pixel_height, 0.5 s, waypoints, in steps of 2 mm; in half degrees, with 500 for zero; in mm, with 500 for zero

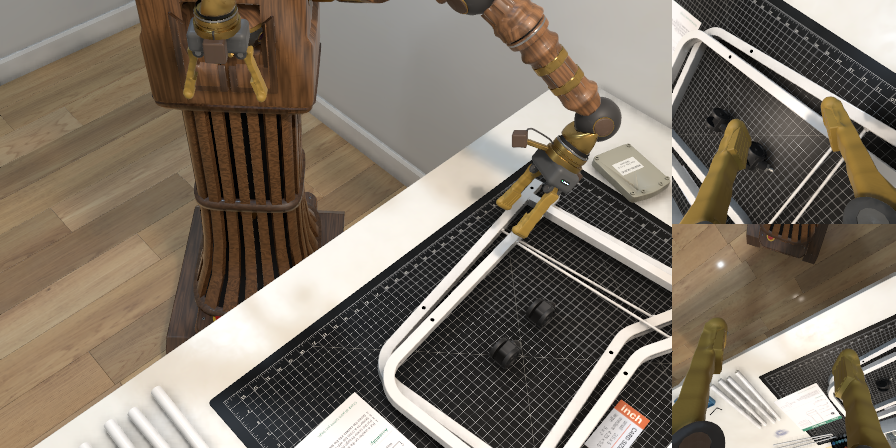R -166 783 946, 0 100 0, 100 0 -5, 100. L 323 980 861, -53 80 -28, -14 24 96, 69. Camera 1878, 1 76 65, 100 -1 0

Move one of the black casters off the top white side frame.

R224089548 L554249431509430527493
